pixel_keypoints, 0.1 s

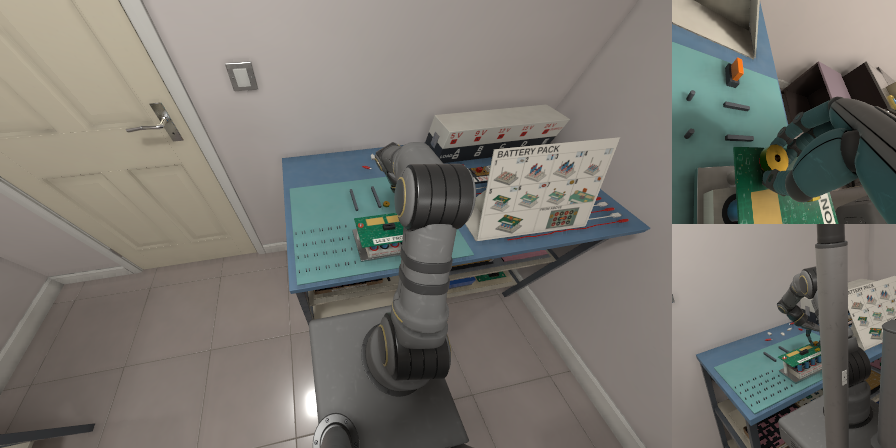R 239 -25 713, 1 60 80, 85 42 -32, 15, tips 10 27 104, 19 57 105, 4 53 105. Base. Camera 652, 0 -61 -79

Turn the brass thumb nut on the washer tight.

R585447503570484500577489505t511521491i498485495m500492497 B500500500
